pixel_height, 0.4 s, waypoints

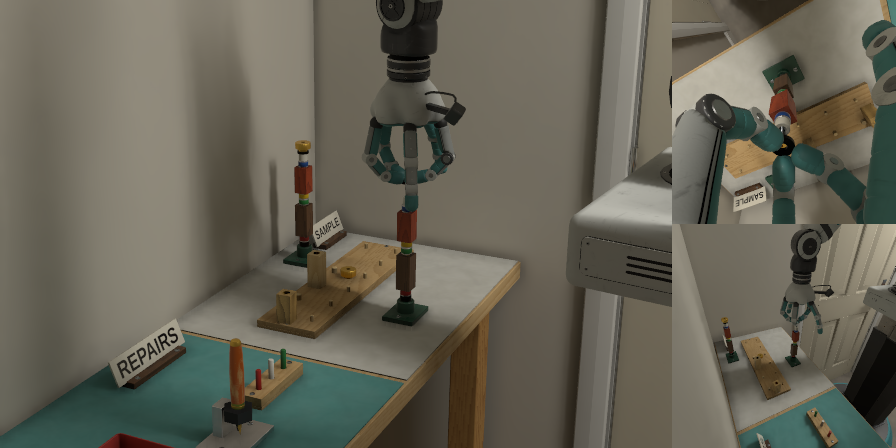R 99 475 1511, 1 100 0, -95 1 31, 13, tips 0 -15 132, 90 -29 145, 8 11 133, -9 12 133, -89 -29 145. Camera 683, 0 34 94, 100 0 0

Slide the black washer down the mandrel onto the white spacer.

R407181208500500500487t500503498i500500500m497498497r503496496l499499500
